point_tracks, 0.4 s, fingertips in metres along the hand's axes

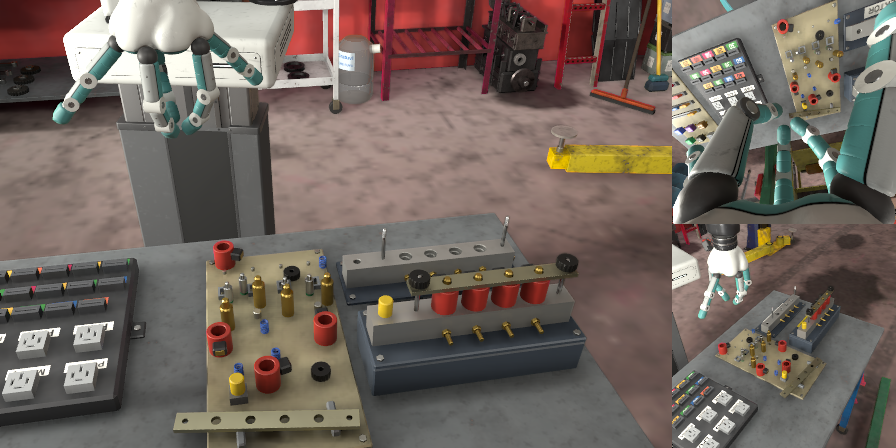R -180 -119 695, -1 81 58, 49 51 -71, 17, tips 0 -17 147, 113 -37 129, 10 13 147, -10 13 147, -113 -37 129. Camera 1477, 1 -82 -58
0: (158.0, 9.6, 0.625)
1: (170.0, 111.3, 0.708)
2: (180.0, 124.3, 0.682)
3 thumb: (0.000, -0.017, 0.147)
4 index: (0.113, -0.037, 0.129)
5 middle: (0.010, 0.013, 0.147)
6 ring: (-0.010, 0.013, 0.147)
7 little: (-0.113, -0.037, 0.129)

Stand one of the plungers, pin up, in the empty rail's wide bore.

0: (166.6, 10.2, 0.635)
1: (180.2, 110.5, 0.718)
2: (185.8, 124.0, 0.689)
3 thumb: (0.000, -0.018, 0.147)
5 middle: (0.010, 0.014, 0.147)
6 ring: (-0.010, 0.014, 0.147)
